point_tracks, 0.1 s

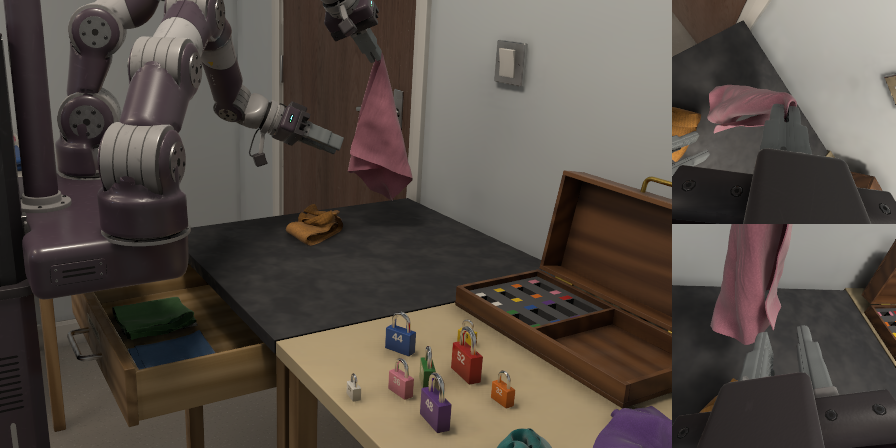R -5 -165 1586, 91 35 23, 29 -11 -95, 26. L 77 -348 1566, 48 59 65, 87 -26 -41, 3. Base. Camera 1363, 2 -95 -31
0: (279.0, 120.8, 1.558)
1: (329.5, 145.5, 1.608)
2: (335.9, 140.7, 1.565)
10: (344.9, 6.8, 1.487)
11: (377.7, 50.2, 1.561)
12: (367.7, 54.1, 1.570)
base: (0.000, 0.000, 0.000)

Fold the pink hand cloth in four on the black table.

0: (283.9, 121.0, 1.568)
1: (333.9, 145.5, 1.618)
2: (340.4, 140.8, 1.574)
10: (344.9, 6.8, 1.487)
11: (378.3, 49.9, 1.560)
12: (367.2, 54.3, 1.571)
